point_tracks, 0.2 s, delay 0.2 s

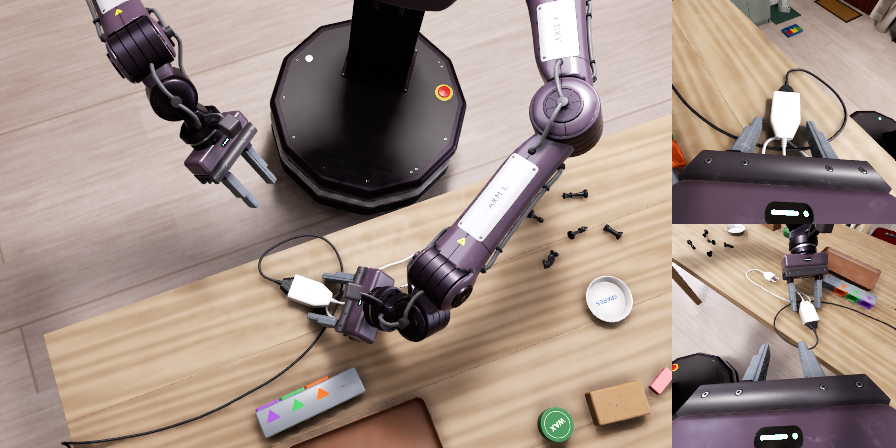R -123 -56 1177, 55 63 54, -49 77 -40, 40. L -21 124 1234, -71 -5 71, 34 -90 28, 62. Camera 1236, 4 -28 -96
0: (209.8, 135.3, 1.112)
1: (268.2, 173.6, 1.189)
2: (248.1, 202.1, 1.165)
10: (375.8, 305.9, 1.149)
11: (330.8, 274.4, 1.245)
12: (313.8, 319.6, 1.222)

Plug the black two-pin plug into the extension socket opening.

0: (209.8, 135.2, 1.112)
1: (268.2, 173.5, 1.190)
2: (248.0, 202.0, 1.165)
10: (380.9, 305.1, 1.133)
11: (335.0, 273.3, 1.229)
12: (317.8, 319.1, 1.206)
